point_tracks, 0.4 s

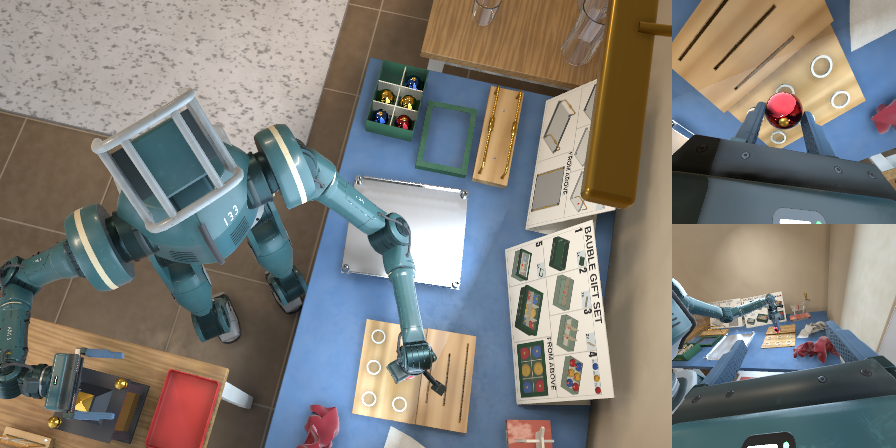R -457 329 1363, 100 7 5, -4 93 -37, 110. L 180 360 1668, 1 33 95, -87 47 -15, 51. Base. Camera 1802, 0 -32 -95
0: (51.9, 380.9, 1.358)
1: (116.8, 352.4, 1.388)
2: (106.1, 417.1, 1.339)
10: (411.7, 360.7, 1.554)
11: (394.8, 374.0, 1.662)
12: (419.0, 359.9, 1.673)
base: (0.000, 0.000, 0.000)

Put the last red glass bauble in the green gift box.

0: (51.9, 380.7, 1.358)
1: (116.9, 352.2, 1.388)
2: (106.1, 416.9, 1.339)
10: (428.6, 330.0, 1.535)
11: (411.7, 346.3, 1.643)
12: (433.1, 330.0, 1.655)
